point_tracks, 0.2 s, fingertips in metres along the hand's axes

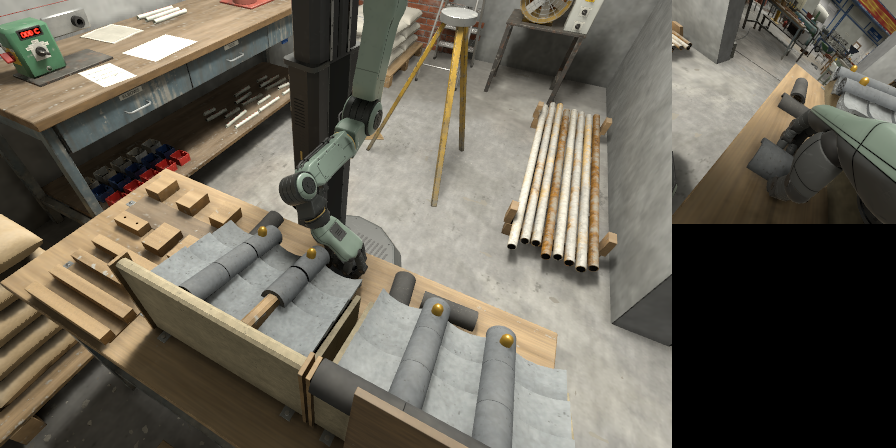R 20 111 961, -3 69 72, 87 38 -32, 48, tips 19 20 149, 31 87 150, 9 87 150, -13 49 79. Base. Camera 788, 3 -69 -72
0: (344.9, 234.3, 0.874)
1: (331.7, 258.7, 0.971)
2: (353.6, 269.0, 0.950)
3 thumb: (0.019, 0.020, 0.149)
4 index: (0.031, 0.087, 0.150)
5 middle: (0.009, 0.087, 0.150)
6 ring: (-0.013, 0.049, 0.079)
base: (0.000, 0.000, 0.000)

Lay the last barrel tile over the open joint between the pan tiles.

0: (345.1, 234.4, 0.873)
1: (334.4, 259.9, 0.968)
2: (351.1, 267.8, 0.952)
3 thumb: (0.021, 0.041, 0.145)
4 index: (0.030, 0.078, 0.148)
5 middle: (0.007, 0.079, 0.147)
6 ring: (-0.013, 0.049, 0.076)
